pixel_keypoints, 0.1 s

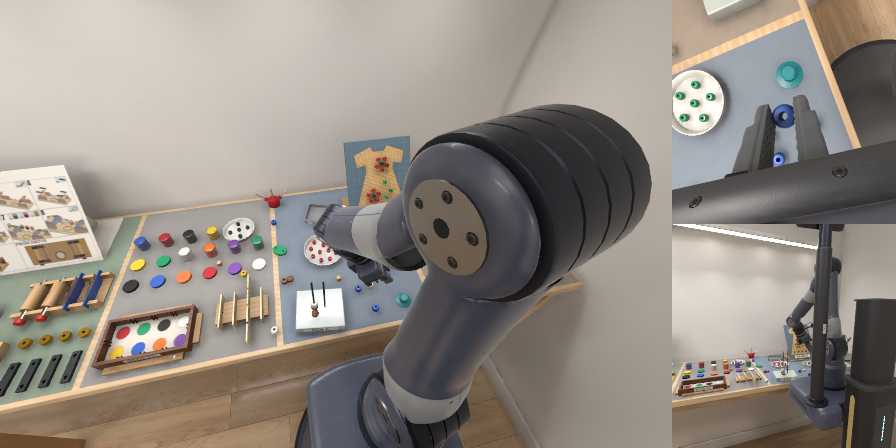R 121 121 628, 54 52 67, 12 74 -67, 19. Base. Camera 700, 0 -67 -74

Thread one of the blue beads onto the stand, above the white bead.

R499536463525563463527579470 B500500500
